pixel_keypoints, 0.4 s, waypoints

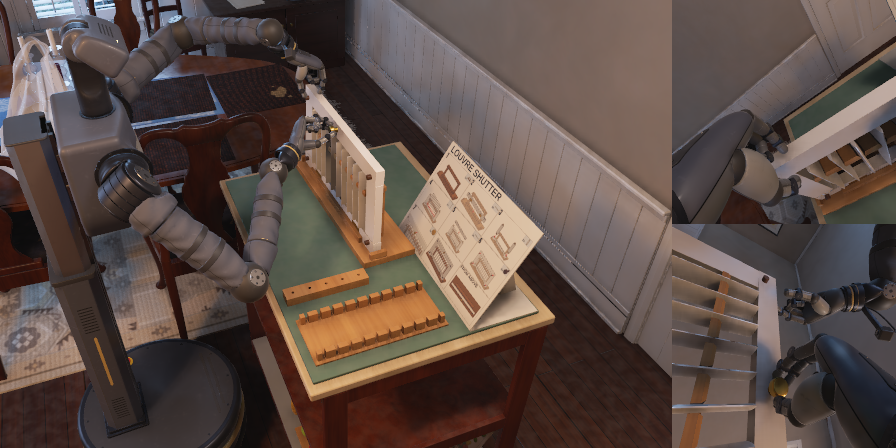R -18 -255 1757, 92 -21 33, -33 -86 39, 15, tips 9 31 123, 25 61 125, 6 61 124, -10 43 56, -22 42 51. L -69 -385 1873, 3 77 63, -92 27 -29, 18, tips 15 -23 124, 15 -70 125, 6 -43 74, -10 -40 66, -21 -39 59. Base. Camera 1191, -1 -78 -63

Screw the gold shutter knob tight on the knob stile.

R451371502494366506493355498t511518495i497491497m500497499r499500500l501499500 L474249504468309503483304504t500500500i500498500m500500499r500500500l500500500 B500500500
